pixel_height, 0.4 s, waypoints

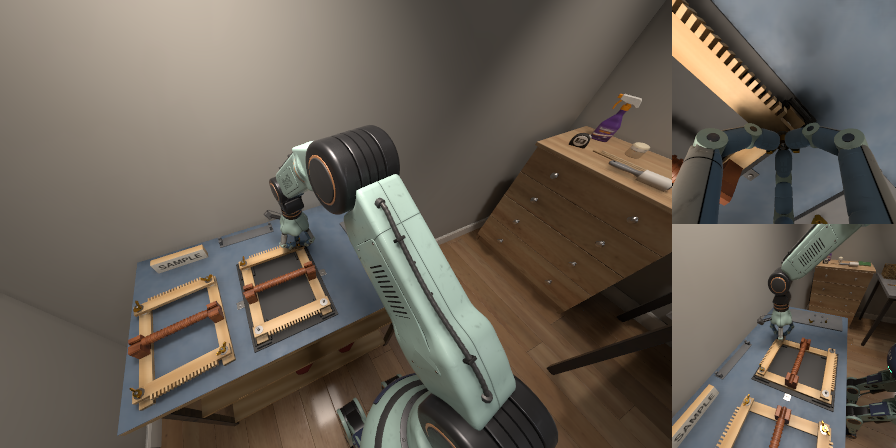R -132 660 505, 0 100 1, 73 -1 68, 10, tips 0 -14 132, 10 4 134, -12 7 133. Base. Camera 710, 0 74 67, 100 0 0

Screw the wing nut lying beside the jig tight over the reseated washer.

R297242050500536500490t500517488i478489478m523487479 B500500500
